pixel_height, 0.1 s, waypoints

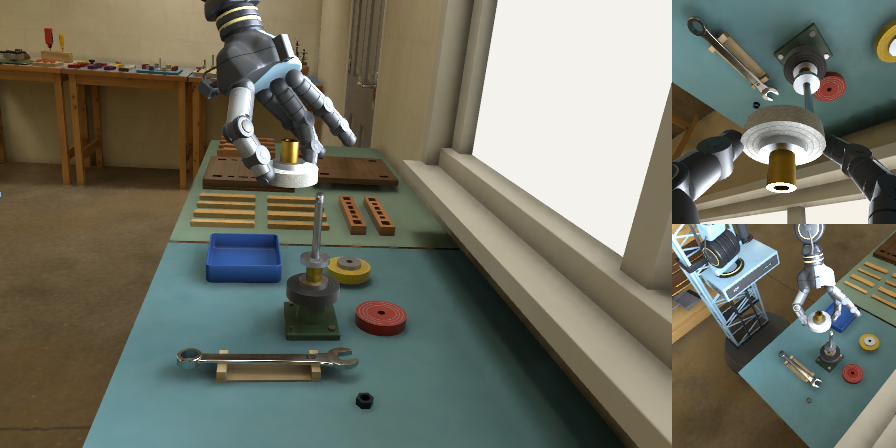R -53 186 742, 39 88 -26, 55 0 84, 72, tips 0 -50 176, 30 119 162, 0 46 178, -30 119 162. Camera 441, 3 34 94, 100 -8 0

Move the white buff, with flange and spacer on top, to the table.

R238196205501500501484t500517498i500500500m500474495r500500500
